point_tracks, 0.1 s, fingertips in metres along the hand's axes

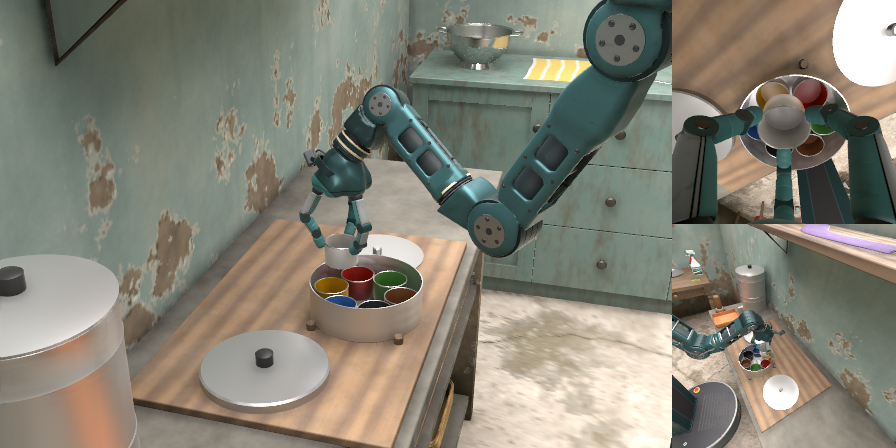R 9 25 1399, -1 90 43, 99 -5 11, 53, tips 0 -35 152, 30 17 152, -31 18 152. Base. Camera 758, -1 -91 -42
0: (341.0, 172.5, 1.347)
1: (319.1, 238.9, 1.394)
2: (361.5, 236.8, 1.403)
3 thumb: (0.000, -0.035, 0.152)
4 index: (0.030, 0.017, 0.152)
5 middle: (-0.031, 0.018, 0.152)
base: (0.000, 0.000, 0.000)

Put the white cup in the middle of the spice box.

0: (361.2, 181.1, 1.332)
1: (343.4, 248.7, 1.377)
2: (377.0, 245.6, 1.388)
3 thumb: (0.000, -0.024, 0.149)
4 index: (0.016, 0.009, 0.147)
5 middle: (-0.017, 0.009, 0.147)
